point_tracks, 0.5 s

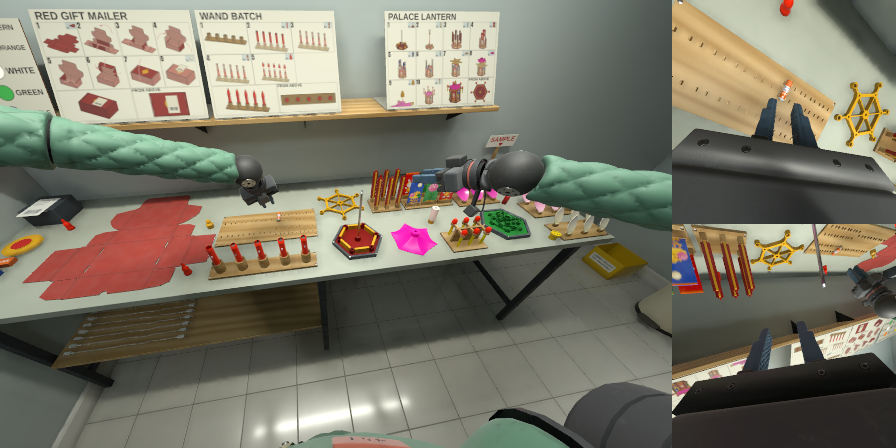R 238 -132 615, -57 -15 81, -78 42 -47, 36. L -251 -79 823, 0 33 94, 88 -44 16, 22. Base. Camera 614, 0 -75 -67
0: (467.3, 174.1, 0.518)
1: (427.6, 171.8, 0.628)
2: (415.3, 178.3, 0.602)
10: (255.8, 185.6, 0.710)
11: (271.9, 199.2, 0.827)
12: (261.4, 204.0, 0.820)
base: (0.000, 0.000, 0.000)

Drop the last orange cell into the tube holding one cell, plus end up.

0: (467.1, 174.1, 0.518)
1: (427.4, 171.9, 0.628)
2: (415.1, 178.4, 0.602)
10: (270.0, 192.2, 0.788)
11: (281.3, 207.4, 0.900)
12: (270.7, 208.4, 0.895)
